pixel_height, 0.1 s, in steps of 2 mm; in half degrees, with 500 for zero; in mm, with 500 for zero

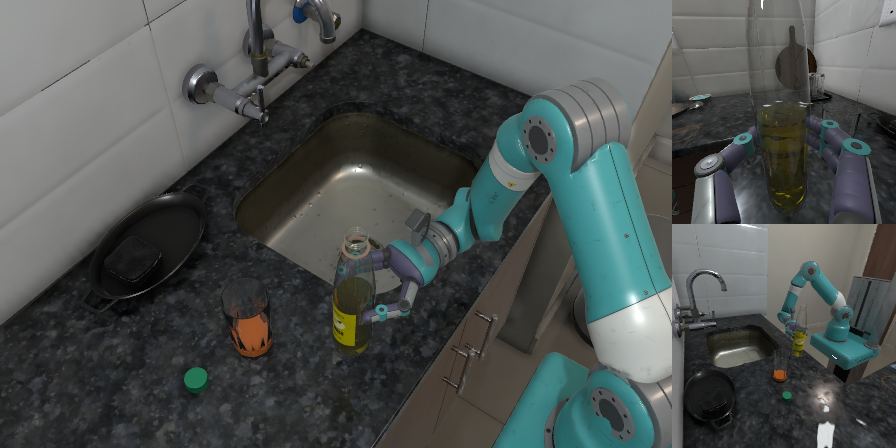R 22 685 442, -78 0 -63, -63 1 78, 42, tips 0 -29 122, 10 27 123, -10 28 123. Camera 1685, 0 77 64, 100 1 0

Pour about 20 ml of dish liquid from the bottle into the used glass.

R354301501495499496485t500523493i500482495m500482496
